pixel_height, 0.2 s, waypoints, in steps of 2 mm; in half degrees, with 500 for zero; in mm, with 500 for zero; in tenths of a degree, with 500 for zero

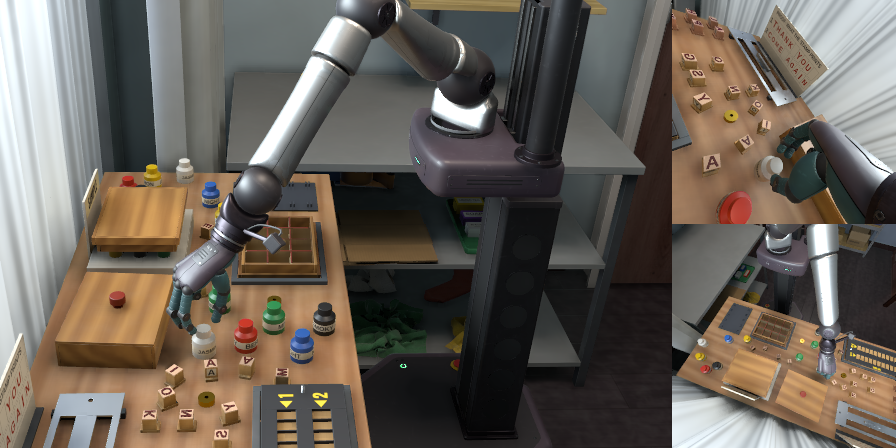R -180 826 1103, 0 100 0, -83 0 -56, 32, tips 15 23 124, 23 70 125, 7 70 125, -10 41 66, -22 40 59. Base. Camera 1693, 2 50 87, 100 -5 0

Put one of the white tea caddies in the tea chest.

R202326427500500500501t500500500i500500500m500500500r500500500l500500500 B500500500
